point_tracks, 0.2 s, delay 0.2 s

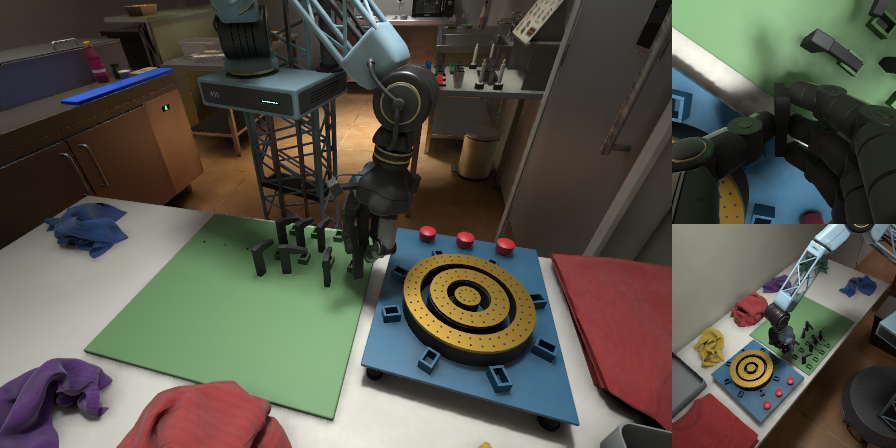R 61 43 627, -14 80 58, -31 -59 74, 5, tips 0 -17 176, 30 11 178, 0 11 178, -30 11 178. Camera 533, -3 -80 -60
0: (381.1, 191.7, 0.558)
1: (369.5, 249.8, 0.618)
2: (364.5, 241.3, 0.637)
3: (0.000, -0.017, 0.176)
4: (0.030, 0.011, 0.178)
5: (0.000, 0.011, 0.178)
6: (-0.030, 0.011, 0.178)

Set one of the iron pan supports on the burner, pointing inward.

0: (414.9, 199.2, 0.474)
1: (395.5, 263.5, 0.538)
2: (392.0, 255.1, 0.553)
3: (0.000, -0.003, 0.169)
4: (0.030, 0.003, 0.175)
5: (0.000, 0.004, 0.175)
6: (-0.030, 0.002, 0.175)
